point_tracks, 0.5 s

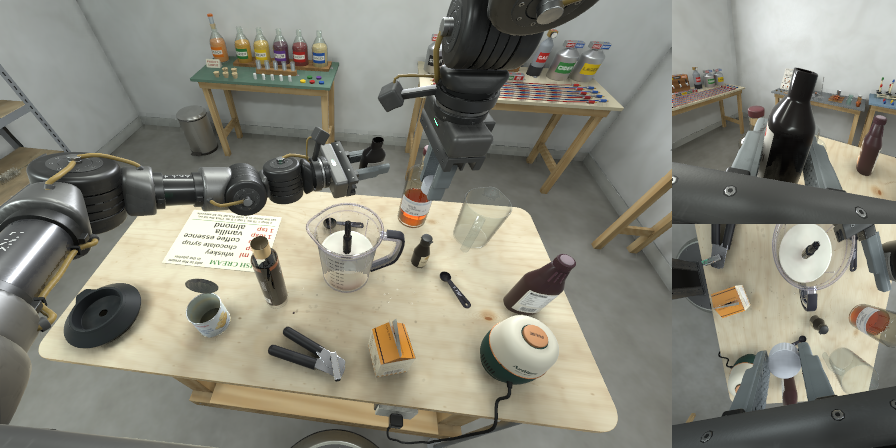R 148 -62 447, -1 62 79, -8 -78 62, 30. L 93 -135 625, 94 -23 25, 33 82 -47, 34. Base. Head 5 49. Camera 693, 0 -66 -75
0: (457.9, 110.4, 0.353)
1: (435.9, 194.2, 0.432)
2: (426.5, 171.3, 0.463)
10: (325.2, 170.9, 0.595)
11: (383.2, 169.5, 0.612)
12: (373.2, 151.6, 0.638)
base: (0.000, 0.000, 0.000)
head: (0.086, 0.849)

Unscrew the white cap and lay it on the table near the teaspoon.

0: (456.2, 200.3, 0.446)
1: (437.8, 255.6, 0.524)
2: (432.9, 236.7, 0.552)
10: (324.5, 171.0, 0.595)
11: (381.8, 168.2, 0.614)
12: (373.2, 152.7, 0.635)
